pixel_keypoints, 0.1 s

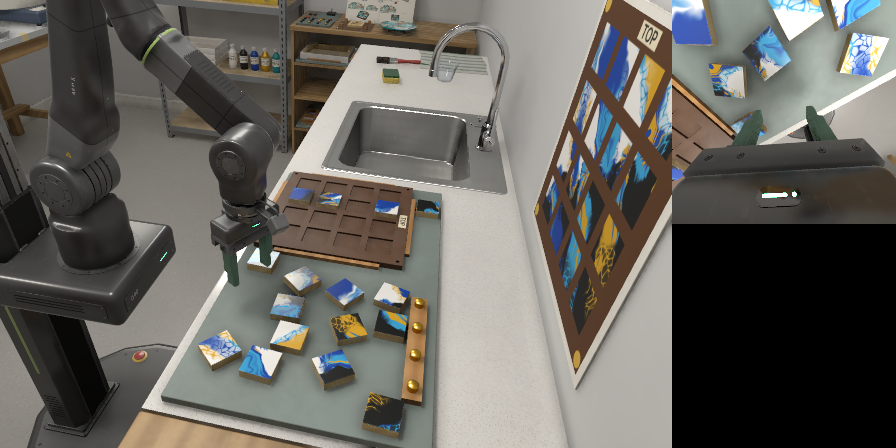R -152 78 842, -5 81 59, -66 42 -63, 63. Base. Camera 642, 5 -81 -58

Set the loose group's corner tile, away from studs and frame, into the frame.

R393518434420587438378620439 B500500500
